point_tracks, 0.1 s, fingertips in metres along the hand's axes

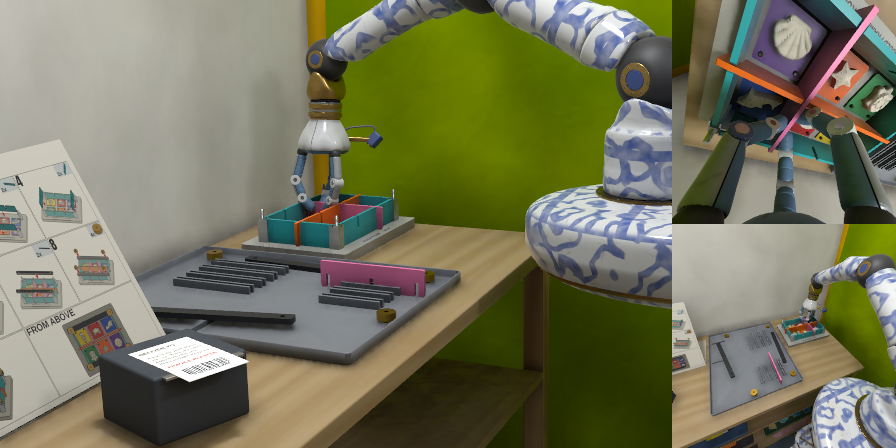R -24 -37 1988, -3 99 13, -49 10 -87, 14, tips 0 -4 145, 17 12 148, -16 12 147. Base. Camera 1286, -4 -97 -24
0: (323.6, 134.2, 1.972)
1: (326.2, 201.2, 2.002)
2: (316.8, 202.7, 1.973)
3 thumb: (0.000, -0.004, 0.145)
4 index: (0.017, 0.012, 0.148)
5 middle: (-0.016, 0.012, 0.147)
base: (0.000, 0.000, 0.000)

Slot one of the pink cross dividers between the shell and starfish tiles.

0: (323.2, 135.0, 1.972)
1: (324.1, 202.3, 1.996)
2: (318.5, 203.2, 1.979)
3 thumb: (0.000, 0.004, 0.141)
4 index: (0.017, 0.010, 0.147)
5 middle: (-0.014, 0.007, 0.146)
